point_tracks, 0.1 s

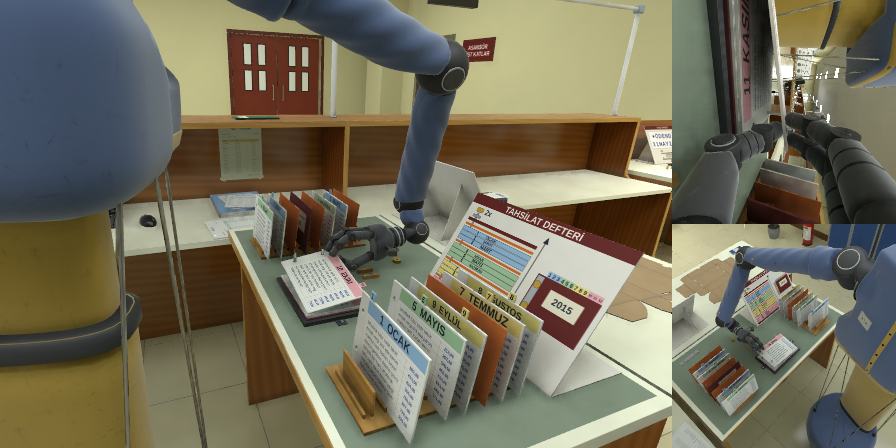R -3 83 1154, -92 23 -32, -10 -92 -38, 2, tips 0 -12 176, 15 10 178, -15 14 179. Base. Camera 1333, 3 -94 -33
0: (372.5, 242.3, 1.192)
1: (334.4, 256.4, 1.158)
2: (333.6, 249.4, 1.150)
3: (0.000, -0.012, 0.176)
4: (0.015, 0.010, 0.178)
5: (-0.015, 0.014, 0.179)
base: (0.000, 0.000, 0.000)

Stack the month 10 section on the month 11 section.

0: (373.4, 240.3, 1.173)
1: (336.9, 261.6, 1.149)
2: (334.5, 253.6, 1.137)
3: (0.000, -0.015, 0.176)
4: (0.015, 0.015, 0.178)
5: (-0.015, 0.015, 0.178)
base: (0.000, 0.000, 0.001)
